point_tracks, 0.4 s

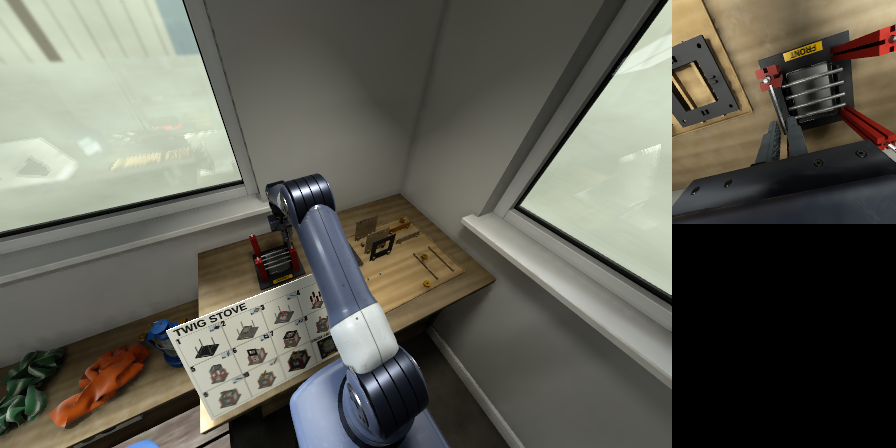R -196 54 913, 0 73 69, -91 29 -30, 13. Base. Camera 813, 0 -73 -69
0: (282.0, 214.2, 0.830)
1: (290.8, 235.1, 0.918)
2: (282.9, 237.6, 0.908)
base: (0.000, 0.000, 0.000)

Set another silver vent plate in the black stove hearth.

0: (291.0, 208.0, 0.815)
1: (299.5, 229.1, 0.906)
2: (290.6, 233.0, 0.890)
